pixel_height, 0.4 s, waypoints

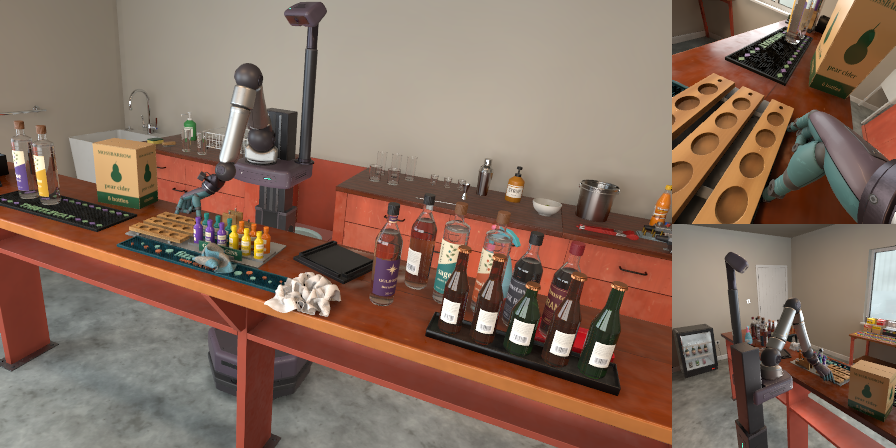R -506 661 1665, -12 94 -32, -94 0 35, 67, tips 12 -10 124, 13 101 125, 6 44 74, -10 40 66, -21 39 60. Base. Camera 674, 3 35 93, 100 -9 0

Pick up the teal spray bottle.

R181220013500494500503t505499500i505505499m500500500r499500500l500500500 B500500500
